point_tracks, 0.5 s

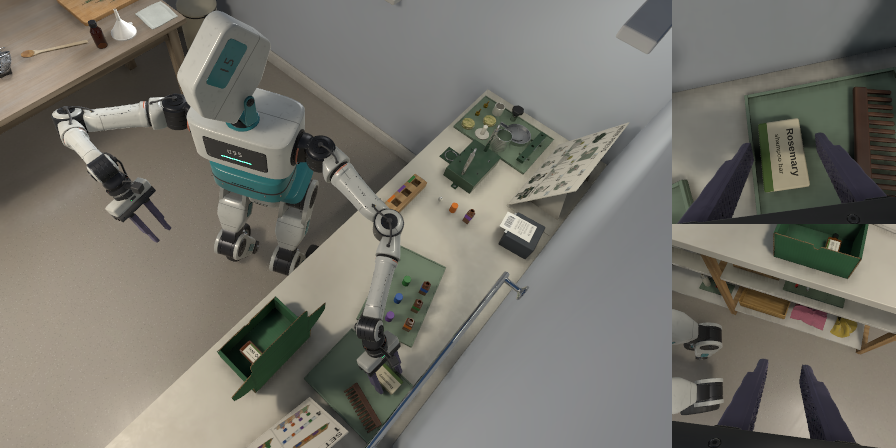R -530 25 1399, 34 67 67, -54 72 -45, 39. L 161 474 1417, 27 73 62, -72 59 -38, 76. Base. Camera 1487, 7 -49 -87
0: (134.7, 203.6, 1.319)
1: (166.4, 224.1, 1.413)
2: (152.5, 238.4, 1.386)
10: (379.4, 356.3, 1.342)
11: (376.9, 389.5, 1.398)
12: (398.2, 366.9, 1.435)
base: (0.000, 0.000, 0.000)

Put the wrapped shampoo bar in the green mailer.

10: (379.6, 355.6, 1.340)
11: (381.2, 384.5, 1.403)
12: (394.3, 370.6, 1.426)
